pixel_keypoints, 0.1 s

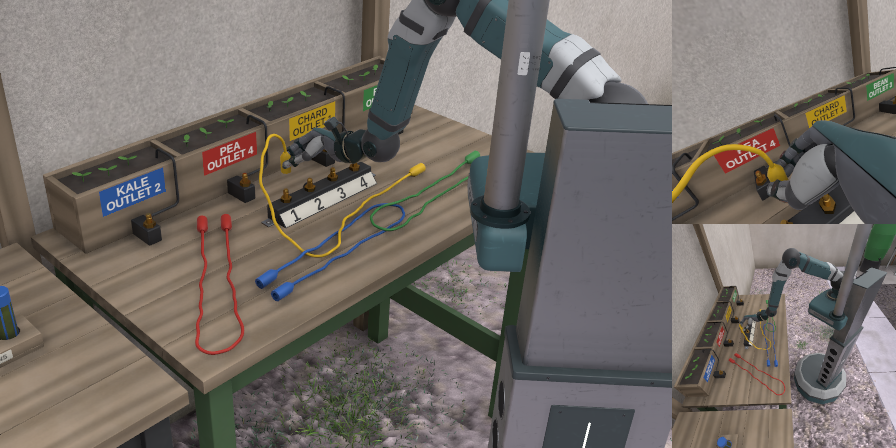R -103 -140 1738, -86 44 24, -4 -54 84, 16, tips 13 29 124, 19 60 126, 4 60 125. Base. Camera 1783, 1 -85 -53

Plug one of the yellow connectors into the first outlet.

R499365497451409500451402492t504531488i501480492m501488495 B500500500
